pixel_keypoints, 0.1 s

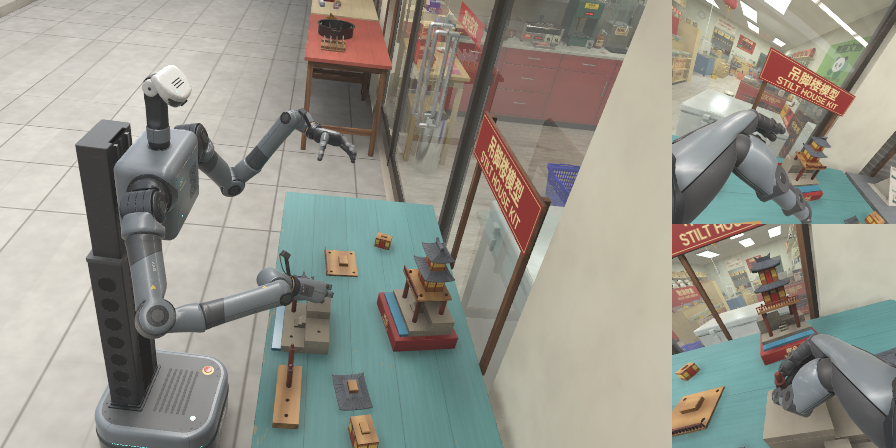R -46 204 1750, 19 13 97, 94 26 -22, 9, tips 17 33 123, 24 58 124, 6 58 124, -14 43 57. L 3 -237 1910, 16 85 -50, -99 11 -13, 96, tips 17 13 122, 29 -106 124, 6 -107 125, -18 -107 121. Base. Camera 1273, 11 -83 -55

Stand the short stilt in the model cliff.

R476593501483593500488594502t501517494i499492497m500491496r500500500 B500500500
